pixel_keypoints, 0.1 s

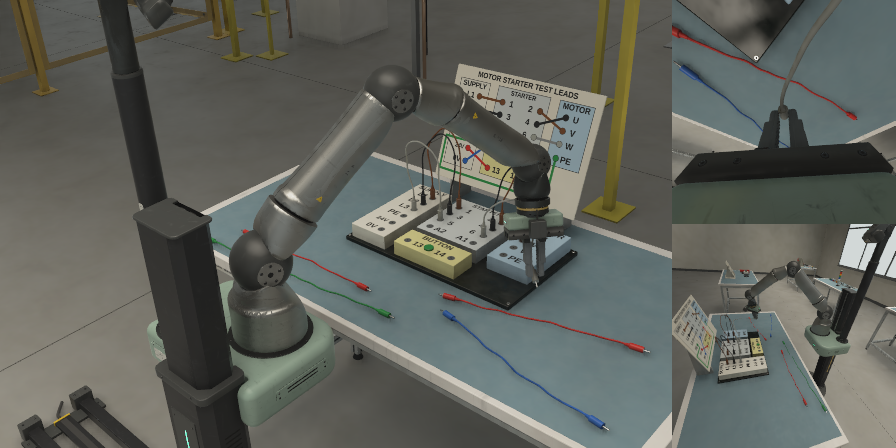R 409 95 1647, 9 97 21, 100 -9 1, 12. Base. Camera 1888, -7 -87 -49

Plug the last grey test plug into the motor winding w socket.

R695462495691544507700543506 B500500500
